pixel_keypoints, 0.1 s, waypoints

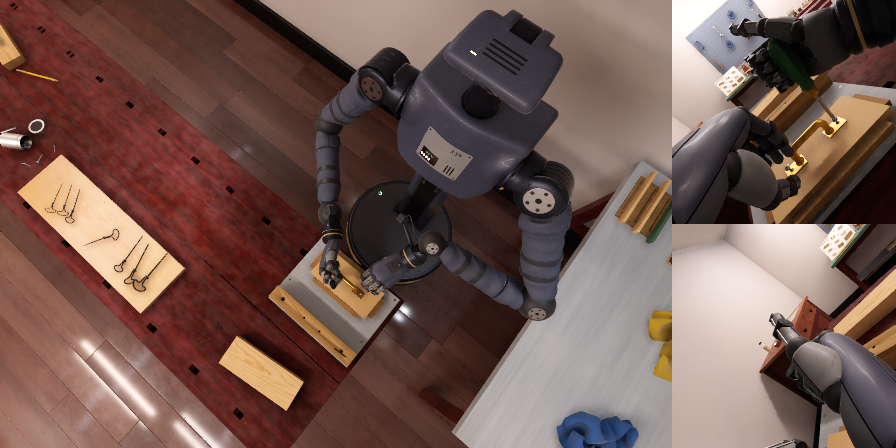R 36 163 1018, 67 68 -29, -74 63 -23, 0, tips 67 94 80, 23 50 70, 5 49 70, -12 43 67, -29 47 62. L 101 159 1121, -34 43 84, 80 -33 49, 21, tips 14 -29 124, 21 -65 125, 4 -65 125, -12 -65 122, -28 -67 109. Base. Camera 2089, 1 -27 -96

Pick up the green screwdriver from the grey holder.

R487537507508592498502596500t498501501i499500497m500501497r500501498l500500499 L551557500538574500528582501t500499500i500501500m500500500r500500500l500502500
